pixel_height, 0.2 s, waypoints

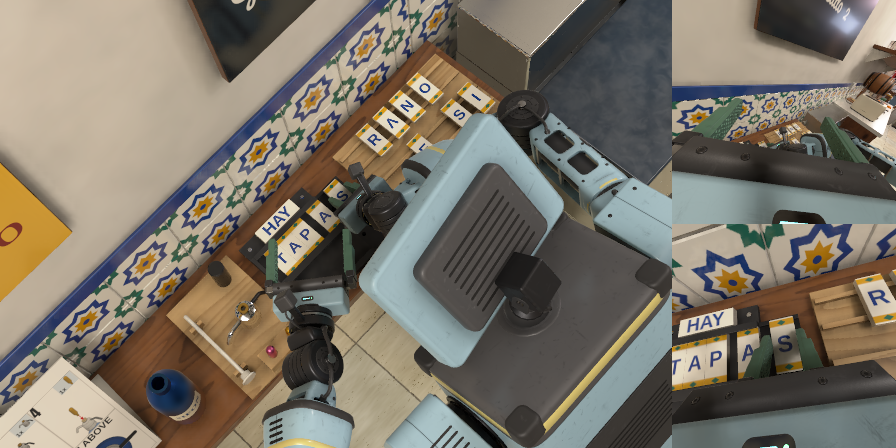R -206 1854 776, -52 68 51, 70 0 72, 34. L -217 1482 540, -5 12 99, 99 -10 6, 110. Base. Camera 1887, -11 93 36, 99 12 0

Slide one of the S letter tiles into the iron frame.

R342194030498499498491 L309242406500500500500 B500500500
